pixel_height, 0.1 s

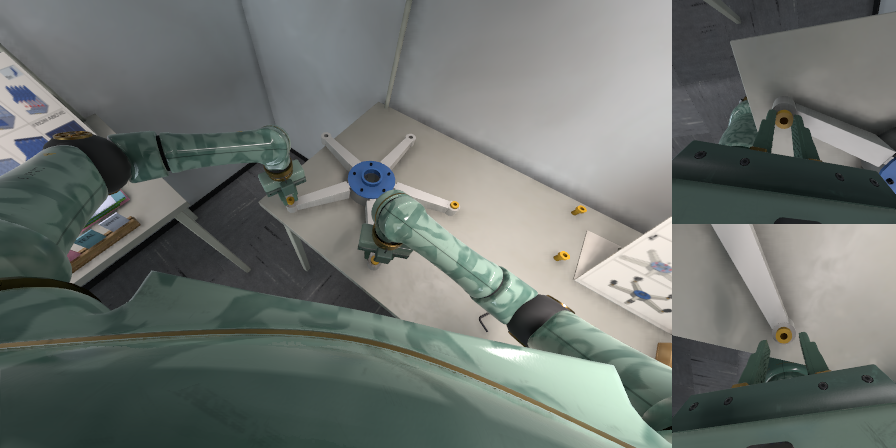R 106 548 193, -1 100 0, 98 1 -20, 42. L -140 565 380, 1 100 0, 88 -1 47, 23. Base. Camera 617, 0 89 46, 100 0 0

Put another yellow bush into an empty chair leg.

R376255068500500500500 L289199043500500500477 B500500500
